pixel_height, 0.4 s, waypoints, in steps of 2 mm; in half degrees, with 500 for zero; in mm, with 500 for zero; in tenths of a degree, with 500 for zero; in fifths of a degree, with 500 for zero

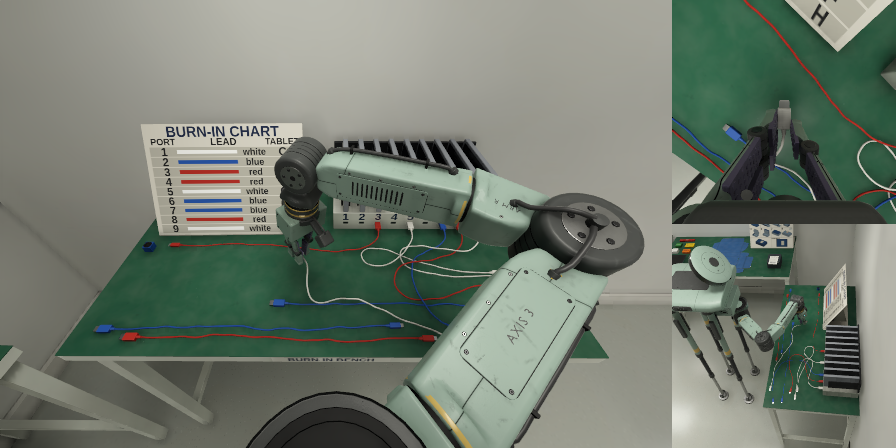R -81 464 400, -12 99 12, 76 1 65, 15. Base. Head 0 43. Camera 1352, 0 69 73, 100 0 0

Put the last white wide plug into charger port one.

R332237441504558501485 B500500500
